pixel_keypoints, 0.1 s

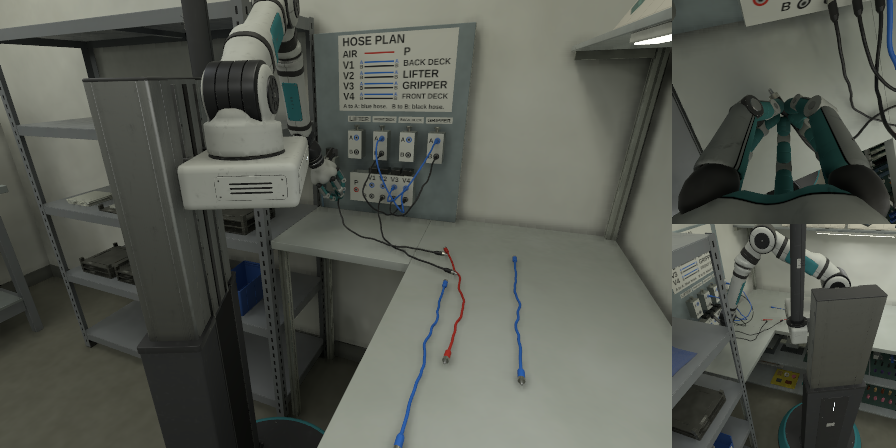R 6 -107 1344, 47 67 57, 5 63 -78, 10, tips 0 -13 147, 12 -4 146, 8 10 147, -8 11 147, -12 -4 146. Base. Camera 530, -2 -93 -37

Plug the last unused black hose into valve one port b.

R494419512512452503512456510t500500500i500500500m491498496r509497496l500500500
